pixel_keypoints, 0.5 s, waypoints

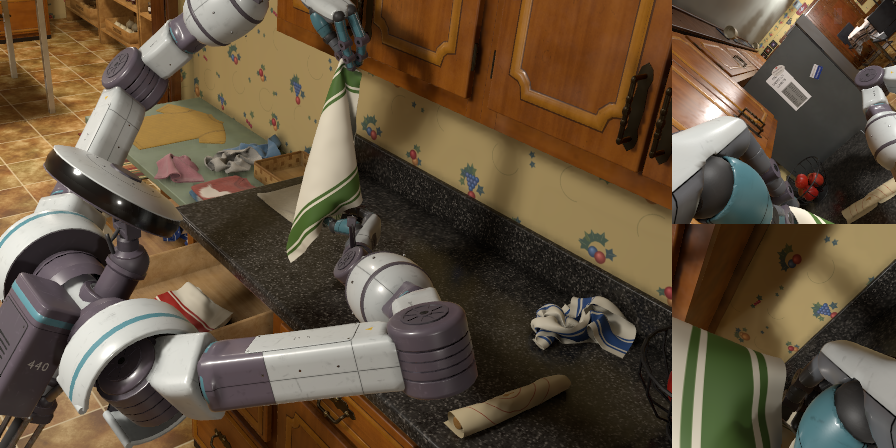R -2 -21 1776, -64 -33 69, 77 -22 60, 31, tips 21 32 153, 30 83 155, 6 84 154. L 29 -332 1601, 37 87 32, -58 -5 81, 0, tips 21 -50 154, 30 -64 155, 6 -61 154. Base. Camera 1957, 6 -88 -47

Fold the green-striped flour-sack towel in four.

R533512500495486505502483495t501518496i500487497m501491498 L492171500t504464484i499524489m500510495 B500500500
